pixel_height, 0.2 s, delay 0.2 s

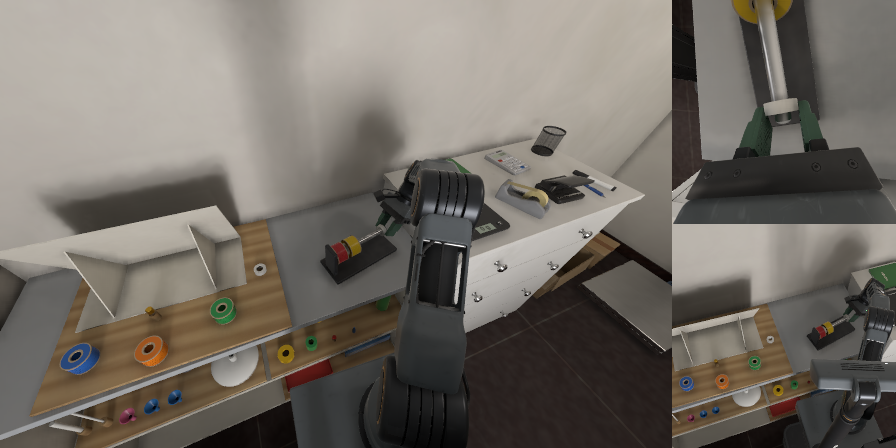R 158 584 564, -45 85 -29, -54 0 84, 35. Base. Camera 658, 0 71 71, 100 0 0

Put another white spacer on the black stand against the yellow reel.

R368236074499500500498 B500500500
